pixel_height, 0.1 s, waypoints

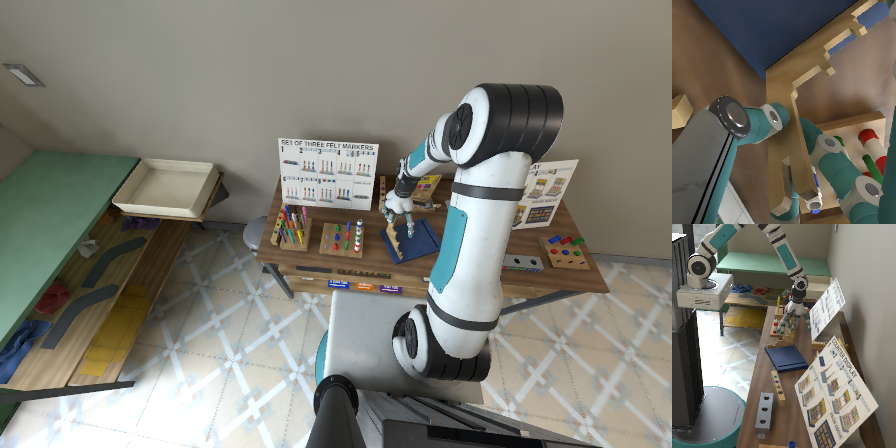R 229 768 485, -1 100 -9, -96 -4 -29, 3, tips 0 -8 146, 89 -29 145, 6 8 146, -5 8 146, -89 -29 145. Base. Camera 902, 0 86 51, 100 0 0

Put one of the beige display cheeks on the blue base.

R392218134499500499501t500499500i500500500m500501500r499500500l500500500 B501500501
